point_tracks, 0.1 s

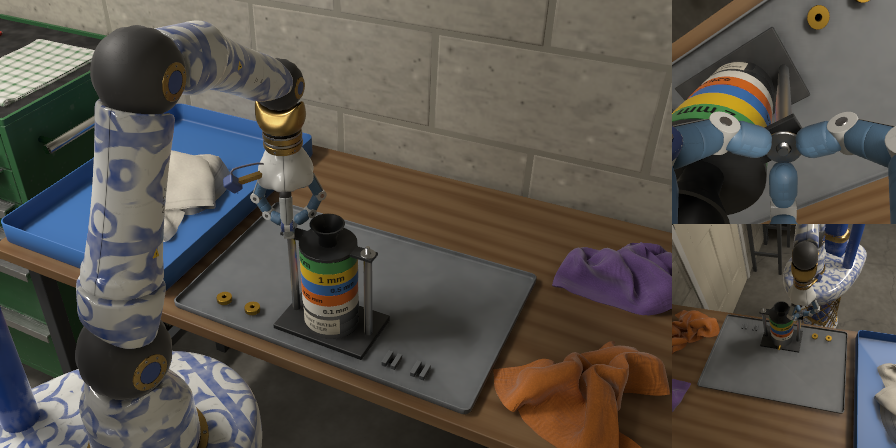R -75 4 1243, 3 81 58, -3 -58 81, 18, tips 0 -17 132, 15 8 132, -15 8 132. Base. Camera 912, -3 -81 -58
0: (283.7, 162.2, 1.173)
1: (288.7, 232.7, 1.227)
2: (289.2, 219.0, 1.258)
3: (0.000, -0.017, 0.132)
4: (0.015, 0.008, 0.132)
5: (-0.015, 0.008, 0.132)
base: (0.000, 0.000, 0.000)

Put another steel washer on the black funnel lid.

0: (284.0, 165.6, 1.177)
1: (289.0, 233.1, 1.237)
2: (289.3, 224.7, 1.256)
3: (0.000, -0.015, 0.131)
4: (0.013, 0.007, 0.131)
5: (-0.014, 0.008, 0.131)
